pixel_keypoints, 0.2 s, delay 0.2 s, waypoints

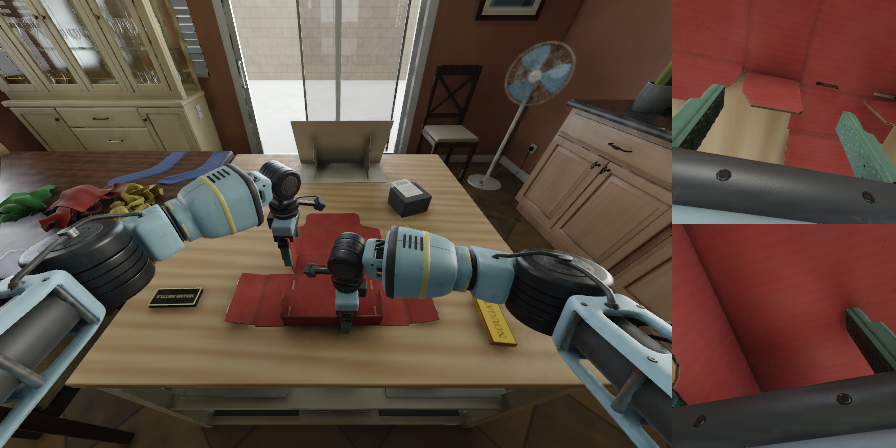R 24 214 579, 0 73 68, 2 -68 73, 104. L -122 63 622, 0 76 65, -2 65 -76, 100. Base. Head 0 42. Camera 559, 0 -74 -67

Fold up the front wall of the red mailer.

R510587527510662515509599512 L449482502452557503460510502 B500500500 E499500
